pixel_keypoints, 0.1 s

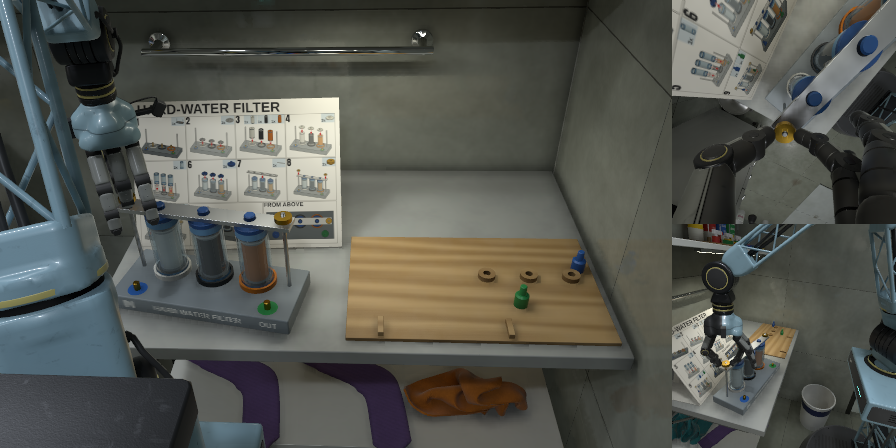R -374 -57 1096, 3 81 58, 43 51 -74, 23, tips 0 -24 175, 30 94 176, 0 23 178, -30 95 176. Base. Camera 780, -3 -81 -58

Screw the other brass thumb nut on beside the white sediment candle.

R273359501287445496290457506t500506498i500500500m500488496 B500500500
